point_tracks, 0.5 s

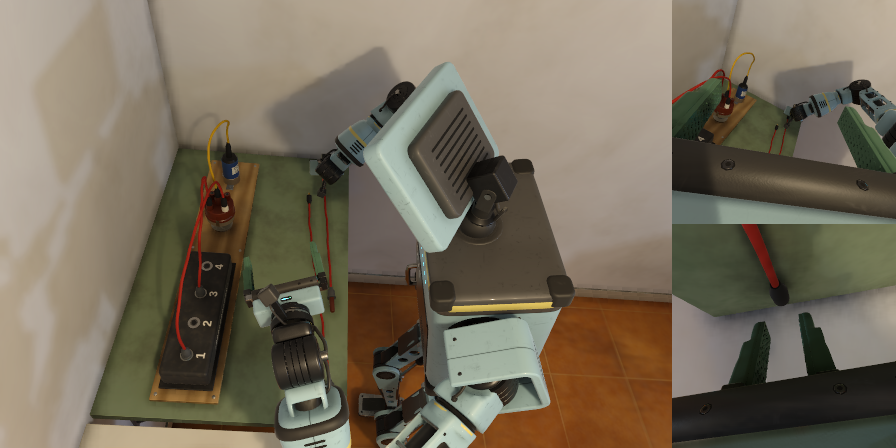R -43 -208 1739, -11 -20 97, -99 2 -11, 29. L -99 60 889, -20 -72 66, 97 -23 4, 110. Base. Camera 1266, 9 -63 -77
0: (326.1, 166.9, 1.622)
1: (329.7, 164.0, 1.742)
2: (316.0, 164.1, 1.736)
10: (289.2, 312.5, 0.809)
11: (315.1, 248.1, 0.892)
12: (244.7, 264.8, 0.886)
base: (0.000, 0.000, 0.000)

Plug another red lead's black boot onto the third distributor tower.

0: (324.9, 172.1, 1.658)
1: (328.4, 168.7, 1.778)
2: (315.0, 168.7, 1.772)
10: (289.1, 312.4, 0.809)
11: (315.1, 248.0, 0.892)
12: (244.6, 264.8, 0.886)
